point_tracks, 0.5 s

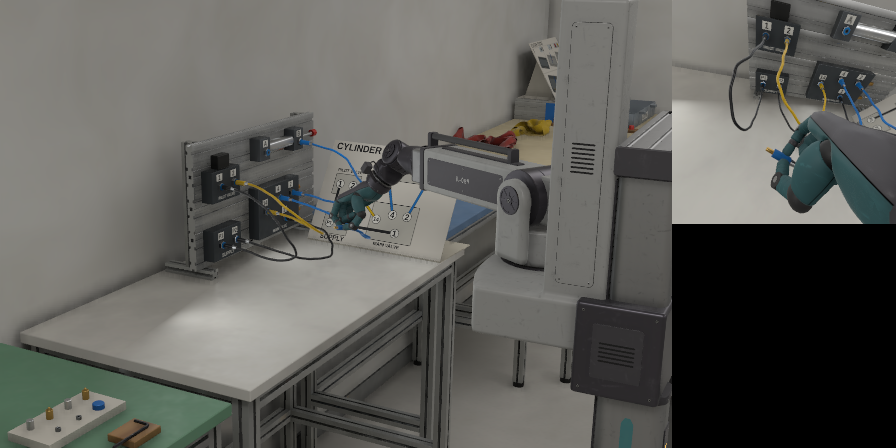R 15 19 2403, -26 96 -9, -68 -11 72, 0, tips 18 37 104, 19 57 104, 7 32 69, -8 29 64, -17 31 56. Base. Camera 809, 0 -96 -27
0: (353.9, 183.2, 2.414)
1: (344.2, 231.4, 2.396)
2: (338.5, 230.4, 2.410)
3: (0.018, 0.037, 0.104)
4: (0.019, 0.057, 0.104)
5: (0.007, 0.032, 0.069)
6: (-0.008, 0.029, 0.064)
7: (-0.017, 0.031, 0.056)
base: (0.000, 0.000, 0.000)

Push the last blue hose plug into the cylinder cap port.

0: (349.1, 153.2, 2.408)
1: (338.0, 201.6, 2.401)
2: (334.6, 200.7, 2.419)
3: (0.020, 0.053, 0.092)
4: (0.023, 0.041, 0.093)
6: (-0.008, 0.029, 0.063)
7: (-0.017, 0.032, 0.057)
